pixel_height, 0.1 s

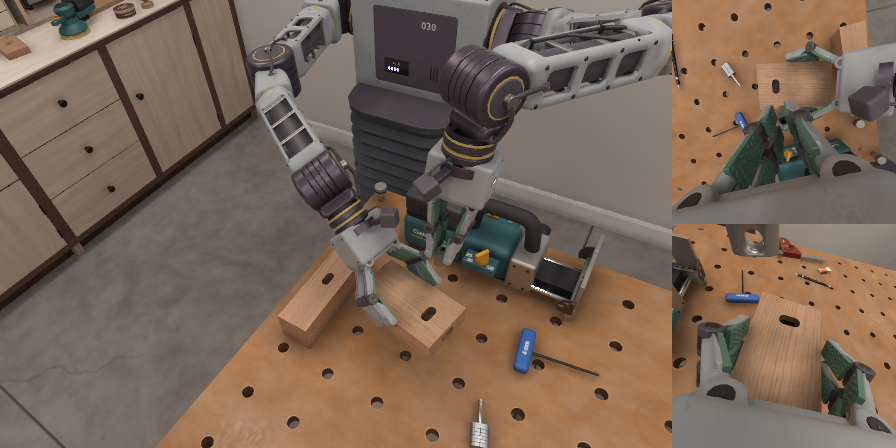R 54 624 441, 53 63 -57, -73 0 -68, 90. L 108 509 454, -13 99 -11, -85 -5 52, 13. Camera 741, -7 71 70, 100 9 0

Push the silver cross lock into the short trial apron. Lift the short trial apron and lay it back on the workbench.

R406298118500500500491 L444274204494520499487
